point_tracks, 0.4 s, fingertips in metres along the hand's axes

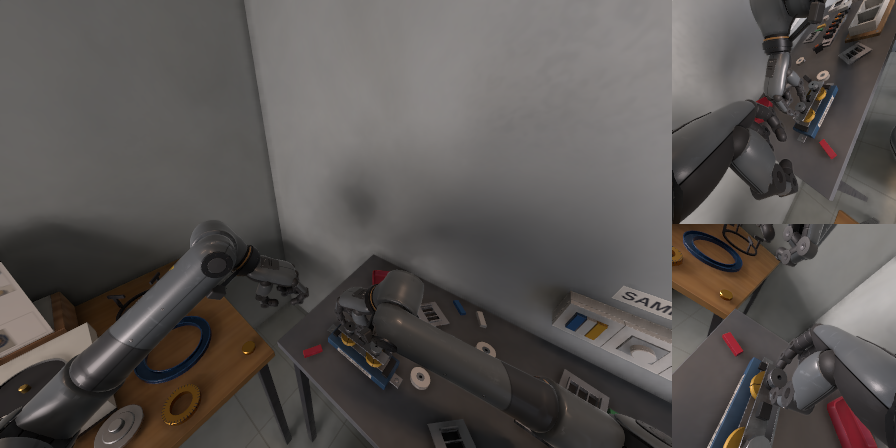R 39 258 578, 0 84 54, -68 -40 62, 14, tips 17 24 123, 25 66 125, 6 44 75, -13 40 67. L -122 189 534, 1 84 54, -96 16 -23, 14, tips 17 -25 107, 26 -68 109, 6 -44 75, -13 -40 67. Base. Camera 620, 0 -84 -54
0: (351.8, 291.5, 0.513)
1: (354.9, 327.4, 0.568)
2: (345.4, 318.4, 0.589)
3 thumb: (0.017, 0.024, 0.123)
4 index: (0.025, 0.066, 0.125)
5 middle: (0.006, 0.044, 0.075)
6 ring: (-0.013, 0.040, 0.067)
10: (276.3, 264.8, 0.469)
11: (276.7, 303.9, 0.530)
12: (291.2, 300.4, 0.538)
13 thumb: (0.017, -0.025, 0.107)
14 index: (0.026, -0.068, 0.109)
15 middle: (0.006, -0.044, 0.075)
16 ring: (-0.013, -0.040, 0.067)
base: (0.000, 0.000, 0.000)

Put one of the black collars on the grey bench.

0: (351.9, 291.6, 0.513)
1: (353.1, 325.4, 0.572)
2: (347.2, 320.5, 0.584)
3 thumb: (0.018, 0.039, 0.120)
4 index: (0.024, 0.054, 0.122)
5 middle: (0.006, 0.044, 0.072)
6 ring: (-0.013, 0.040, 0.064)
10: (276.3, 264.8, 0.469)
11: (276.6, 304.0, 0.529)
12: (291.2, 300.5, 0.537)
13 thumb: (0.018, -0.026, 0.107)
